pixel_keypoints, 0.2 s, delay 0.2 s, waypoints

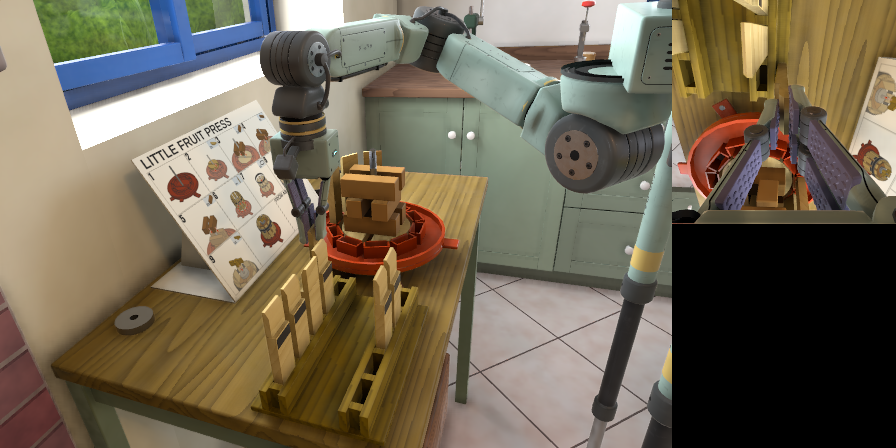R -33 6 724, 7 88 46, -95 -8 30, 7. Base. Camera 1259, -7 -89 -46

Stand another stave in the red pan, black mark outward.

R467366483482483486469481483 B500500500
